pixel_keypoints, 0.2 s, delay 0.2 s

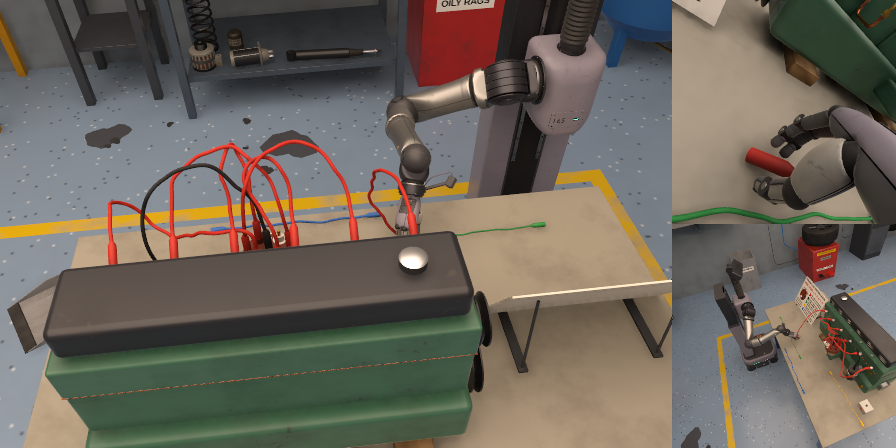R 184 46 1435, 15 78 60, -40 61 -69, 31, tips 12 18 104, 20 61 106, 5 61 105, -9 34 56. Base. Camera 1102, -4 -69 -72

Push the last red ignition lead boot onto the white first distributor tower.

R567470499578520498572538503t500500500i500500500m500500500r500500500 B500500500
